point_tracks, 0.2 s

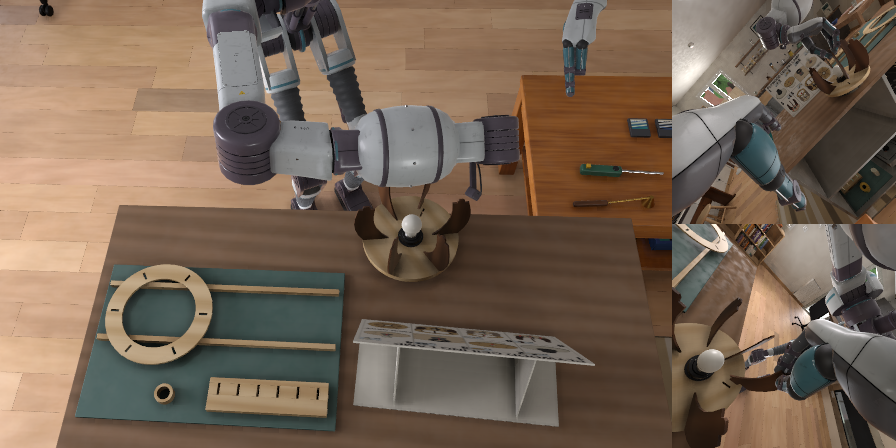R 203 -133 1432, 13 19 97, -91 -38 19, 0, tips 21 47 152, 33 67 155, 9 67 154. L 541 -340 1521, 13 78 61, 31 -62 72, 83, tips 21 14 152, 22 -125 154, 8 -54 93. Base. Camera 1394, -4 -51 -86
0: (429.8, 144.5, 1.315)
1: (433.7, 162.9, 1.430)
2: (425.0, 159.6, 1.434)
3: (0.021, 0.047, 0.152)
4: (0.033, 0.067, 0.155)
5: (0.009, 0.067, 0.154)
10: (576.4, 24.0, 1.448)
11: (572.5, 64.6, 1.558)
12: (570.2, 85.1, 1.484)
13: (0.021, 0.014, 0.152)
14: (0.022, -0.125, 0.154)
15: (0.008, -0.054, 0.093)
base: (0.000, 0.000, 0.000)

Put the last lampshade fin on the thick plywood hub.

0: (431.2, 147.6, 1.322)
1: (434.6, 166.0, 1.437)
2: (425.8, 162.8, 1.441)
3: (0.023, 0.061, 0.148)
4: (0.032, 0.060, 0.152)
5: (0.009, 0.061, 0.151)
10: (576.4, 24.1, 1.448)
11: (572.5, 64.6, 1.558)
12: (570.2, 85.1, 1.484)
13: (0.022, 0.013, 0.152)
14: (0.022, -0.129, 0.153)
